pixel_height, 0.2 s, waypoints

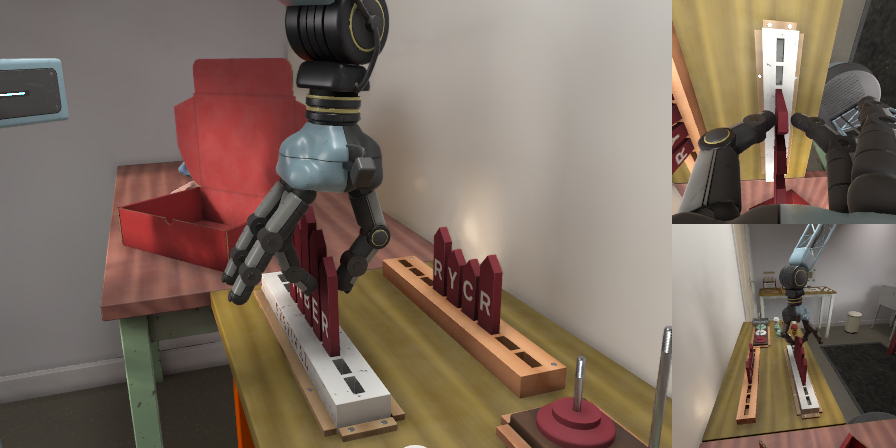R -19 257 668, -8 100 -3, -95 -8 -31, 19, tips 0 -23 175, 30 104 173, 0 19 178, -30 102 173. Base. Camera 385, -1 28 96, 100 3 0

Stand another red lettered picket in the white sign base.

R323262143500500500513t500494501i500514491m500507500r500515490 B500500500
